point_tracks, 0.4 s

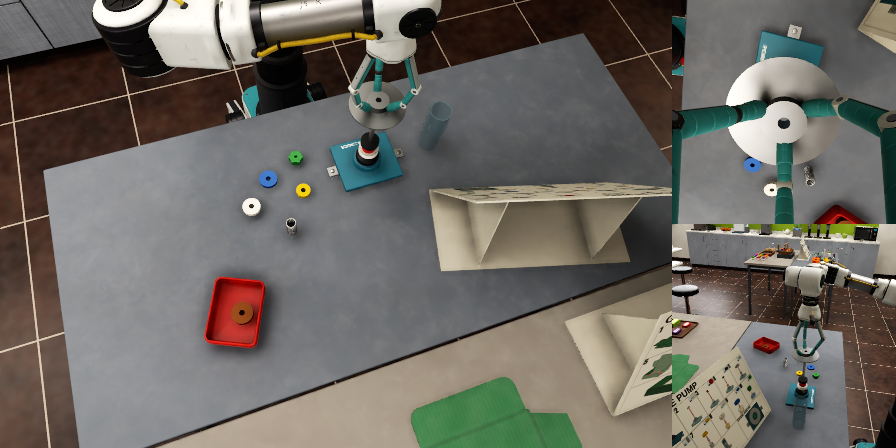R 79 -230 889, -4 37 93, 4 93 -37, 33, tips 0 -23 199, 21 12 199, -19 12 199. Base. Camera 1791, 4 -37 -93
0: (386.4, 54.7, 0.778)
1: (376.3, 87.7, 0.899)
2: (378.3, 111.6, 0.879)
3: (0.000, -0.023, 0.199)
4: (0.021, 0.012, 0.199)
5: (-0.019, 0.012, 0.199)
base: (0.000, 0.000, 0.000)

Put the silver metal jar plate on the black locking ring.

0: (385.1, 60.6, 0.790)
1: (375.5, 95.7, 0.908)
2: (377.0, 112.7, 0.894)
3: (0.000, -0.008, 0.195)
4: (0.003, 0.000, 0.193)
5: (-0.004, 0.000, 0.193)
